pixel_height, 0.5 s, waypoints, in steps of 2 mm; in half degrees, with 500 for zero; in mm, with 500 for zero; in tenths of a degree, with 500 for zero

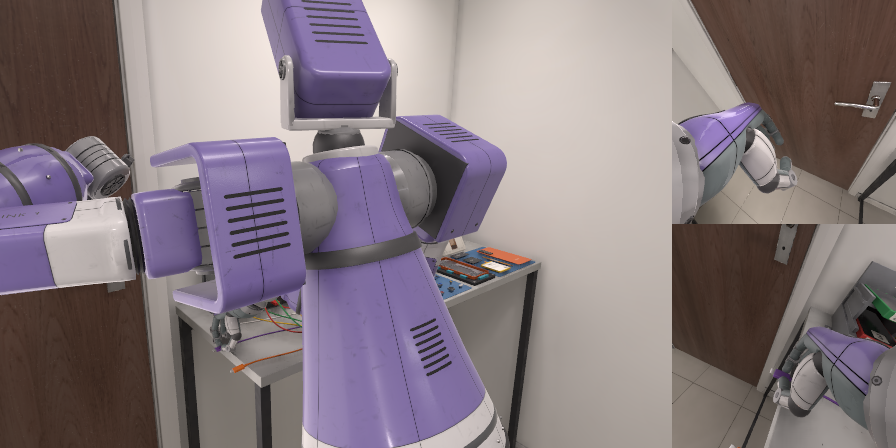R -253 582 1006, -17 97 -17, -65 1 76, 2, tips 18 34 106, 19 57 108, 6 44 64, -10 42 57. L -438 296 793, 3 94 34, 100 0 -9, 12, tips 18 -28 106, 18 -66 108, 6 -44 74, -10 -40 66. Base. Camera 1428, 0 27 96, 100 -1 0

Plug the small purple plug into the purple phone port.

R221349423500500500506t500496500i500504499m500500499r500500500 L075262566500500500501t500500501i500500499m500500500r500500500 B500500500
